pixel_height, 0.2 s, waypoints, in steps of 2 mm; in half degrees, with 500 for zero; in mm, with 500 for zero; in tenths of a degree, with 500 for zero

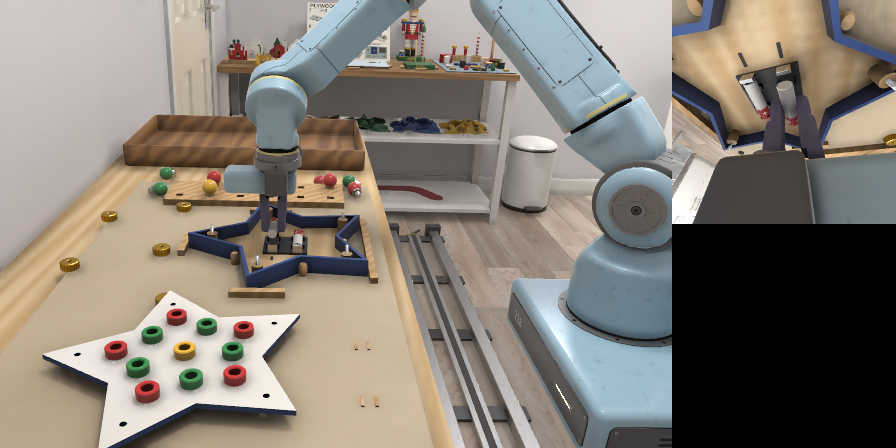R -77 362 869, 0 100 -1, -100 0 -2, 12. Base. Camera 1181, 1 38 92, 100 -3 0

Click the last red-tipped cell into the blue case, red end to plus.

R277224408500500500488
